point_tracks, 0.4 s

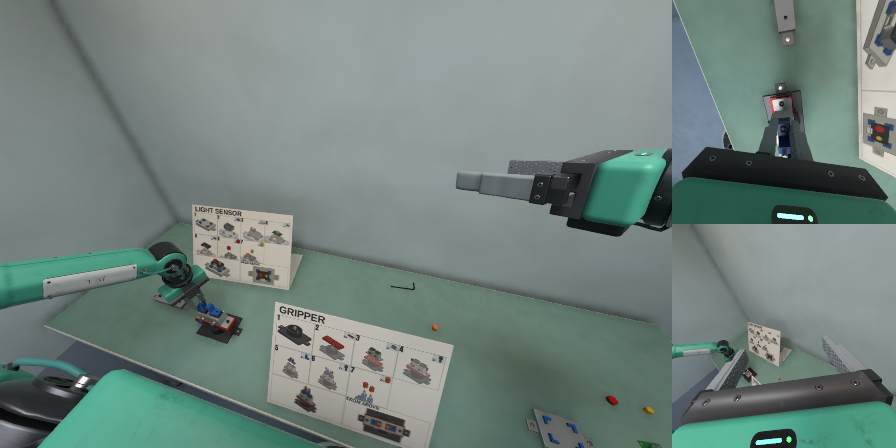R 201 -63 280, -51 -27 82, 86 -24 46, 110. L -439 249 710, -1 77 64, 58 -52 63, 18. Base. Head 15 40. Camera 1637, 0 -77 -64
0: (658.0, 184.6, 0.182)
1: (465.1, 180.4, 0.250)
2: (520.6, 166.1, 0.310)
10: (180.3, 278.5, 0.633)
11: (202.2, 297.1, 0.722)
12: (190.5, 306.0, 0.698)
base: (0.000, 0.000, 0.000)
head: (0.267, 0.690)

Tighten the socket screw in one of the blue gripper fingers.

0: (658.2, 184.7, 0.182)
1: (465.2, 180.5, 0.250)
2: (520.7, 166.1, 0.310)
10: (179.5, 280.2, 0.631)
11: (199.0, 298.3, 0.721)
12: (192.6, 307.9, 0.695)
